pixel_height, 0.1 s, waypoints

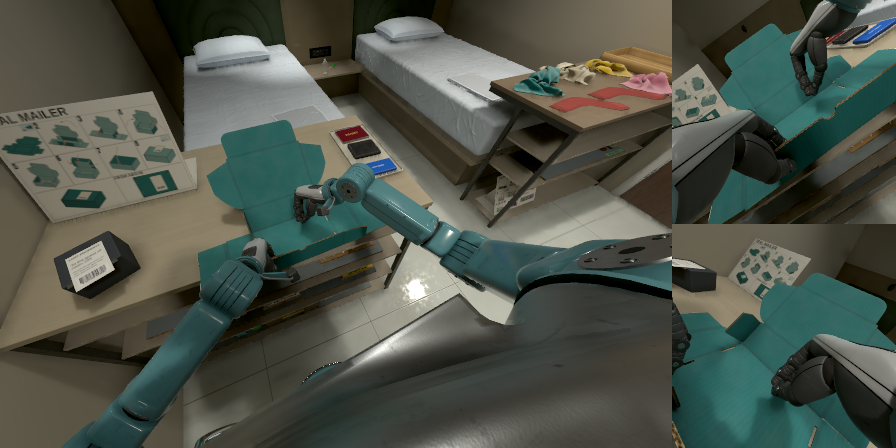R -99 504 398, -32 93 -16, -68 -10 73, 0, tips 15 41 124, 21 51 125, 4 49 125. L -159 516 256, 14 98 14, 39 8 -92, 2, tips 15 -41 123, 21 -60 123, 4 -56 124. Base. Head -27 53. Camera 562, 0 80 60, 100 0 0

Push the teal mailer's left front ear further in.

R301220043500500500501t501503499i499497499m500500500 L272264046500501500498t503480491i501505498m501513492 B500500500
